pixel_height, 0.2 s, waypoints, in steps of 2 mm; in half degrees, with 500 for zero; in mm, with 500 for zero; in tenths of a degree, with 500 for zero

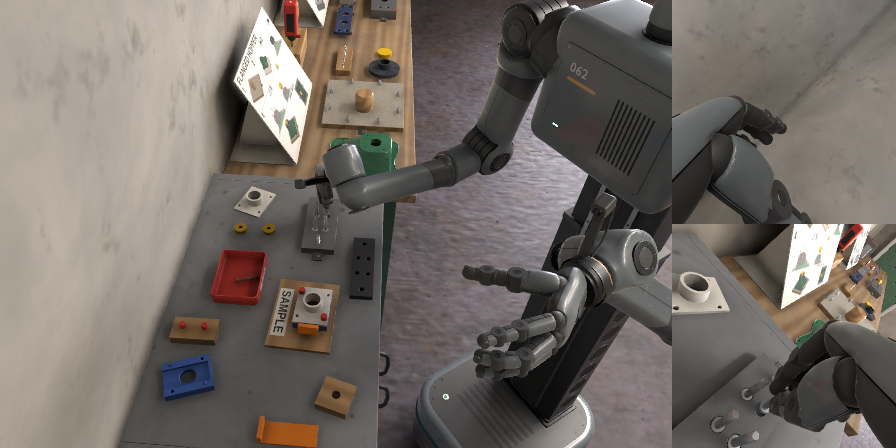R -10 920 978, 1 100 0, -19 0 98, 0, tips 17 41 123, 24 56 124, 6 54 124, -13 41 59. L 172 533 391, -100 7 4, 5 13 99, 96, tips 17 13 122, 29 -106 123, 6 -107 125, -18 -107 121. Base. Camera 1890, 1 71 70, 100 -1 0

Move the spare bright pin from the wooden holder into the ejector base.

R325200485500500500500t501505498i500497499m500497499r500500500 L480307678 B500500500
